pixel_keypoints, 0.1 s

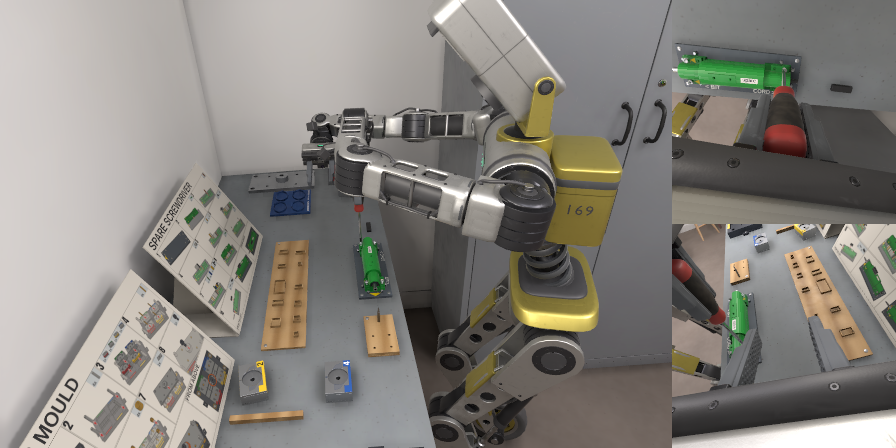R -45 -125 1291, -1 86 -50, -100 3 8, 50. L 60 -74 1211, 7 85 52, 10 -52 85, 29. Base. Camera 758, -7 -85 -52

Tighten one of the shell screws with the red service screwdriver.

R485385500 L519395499518453496525462504 B500500500
